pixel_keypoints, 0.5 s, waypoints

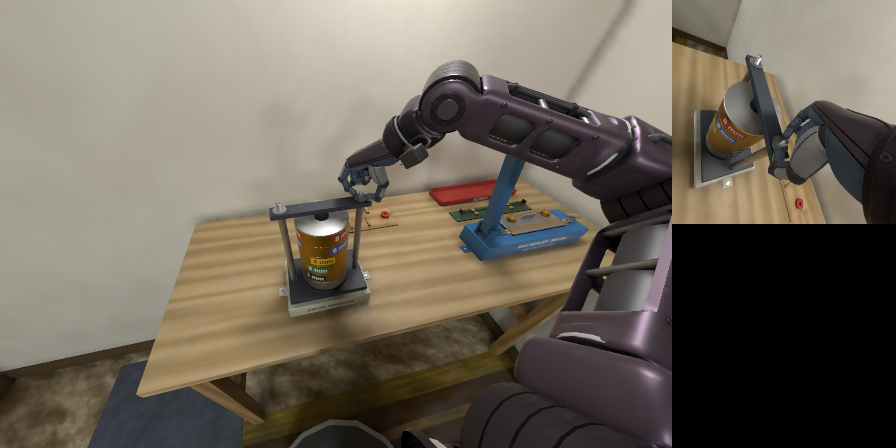R 46 -49 417, 0 74 67, -85 -36 39, 10, tips 15 23 91, 14 54 92, 5 37 53, -9 36 47, -18 35 43. Base. Head -20 42. Camera 501, 0 -74 -67

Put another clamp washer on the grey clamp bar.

R530365508532466504516457509t500499500i500500500m500500501r500500500l500500500 B500500500
